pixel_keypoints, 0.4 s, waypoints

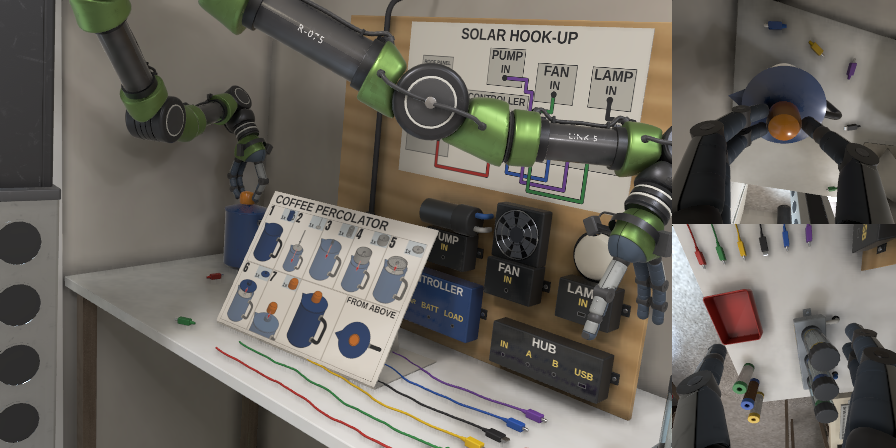R 388 130 1044, -9 97 24, 78 -8 62, 126, tips 0 -75 146, 12 74 147, -12 74 147. L -227 -77 1989, -8 97 22, 78 19 -60, 35, tips 0 27 145, 12 -24 146, -12 -25 146. Base. Camera 1382, 7 -97 -22

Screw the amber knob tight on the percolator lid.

R801512498754653498814627498t500500500i500500500m500500500 L414385500425456509398452491t500507500i500492500m500492500 B500500500
